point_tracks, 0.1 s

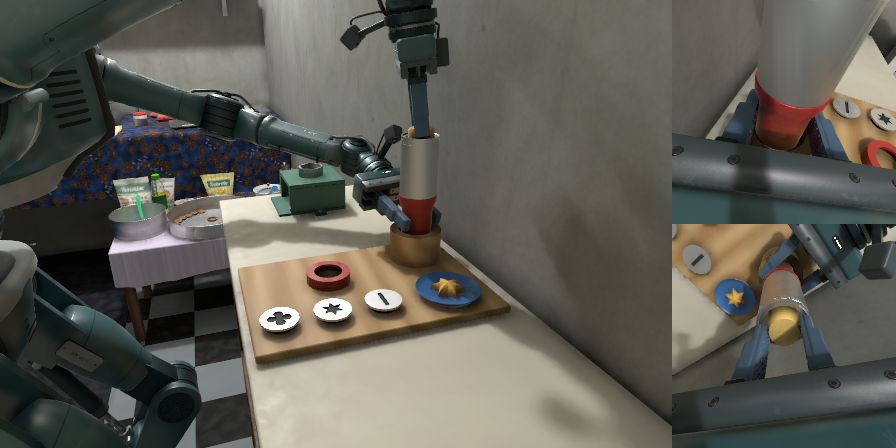R 122 -144 665, 16 91 37, 7 -39 92, 33. L 129 -9 716, 43 56 -71, -90 19 -39, 47. Base. Camera 352, -3 -92 -39
0: (411.4, 36.0, 0.620)
1: (421.2, 127.7, 0.641)
2: (417.6, 120.8, 0.690)
10: (379.6, 179.7, 0.801)
11: (399.7, 221.5, 0.703)
12: (435.3, 213.6, 0.729)
base: (0.000, 0.000, 0.000)

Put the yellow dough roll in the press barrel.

0: (411.2, 36.0, 0.621)
1: (420.9, 127.5, 0.643)
2: (417.5, 120.9, 0.689)
10: (379.8, 179.9, 0.801)
11: (402.1, 221.4, 0.705)
12: (433.3, 214.5, 0.728)
